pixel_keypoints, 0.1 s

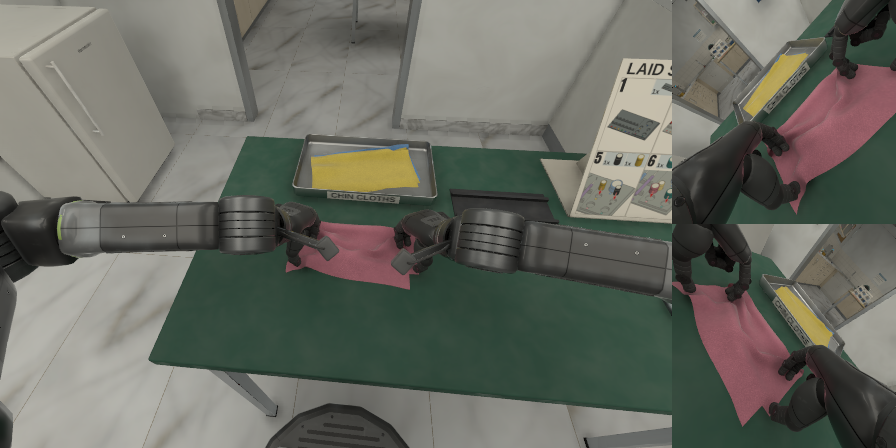R 144 60 591, 2 59 81, -31 -76 57, 42, tips 15 21 124, 23 78 125, 6 78 125, -10 40 66, -22 39 60. L -64 47 603, -1 61 79, -34 74 -57, 47, tips 15 -17 124, 23 -78 125, 6 -78 125, -10 -40 66, -22 -39 60. Base. Head 6 49. Camera 516, 0 -62 -78

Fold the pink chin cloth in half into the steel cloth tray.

R587488507582571499566522512t500487500i500501500m500501500r500500500l501500499 L461475507459558499473511511t501507500i500496500m500495500r500500500l500500500 B500500500 E501500
